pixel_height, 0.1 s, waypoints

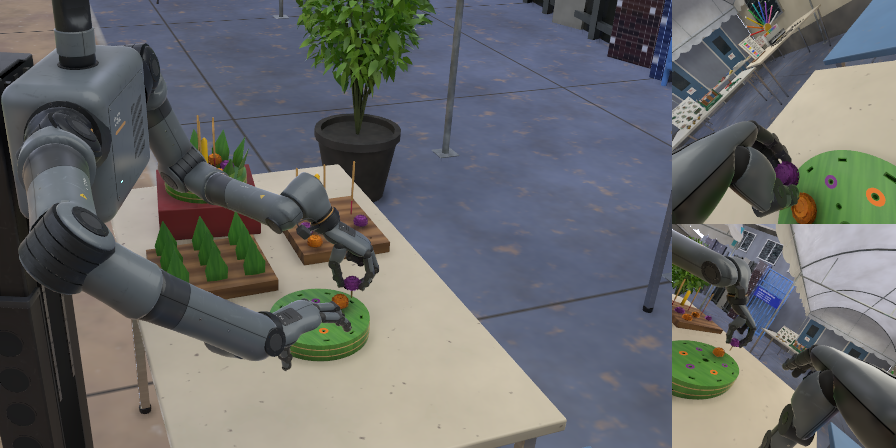R -20 866 1194, 31 87 39, 69 -49 54, 96, tips 17 -13 122, 29 106 123, 6 107 125, -18 107 121. L 62 923 1487, 0 100 -1, -100 0 4, 27, tips 17 -25 123, 25 -69 124, 6 -69 124, -14 -43 56. Base. Camera 1038, 1 47 88, 100 -3 0

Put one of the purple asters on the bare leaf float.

R309339173499500499500t500500500i500500500m500500500r500500500 L344296102500500499486t502487497i500506499m500506498r500500500 B500500500
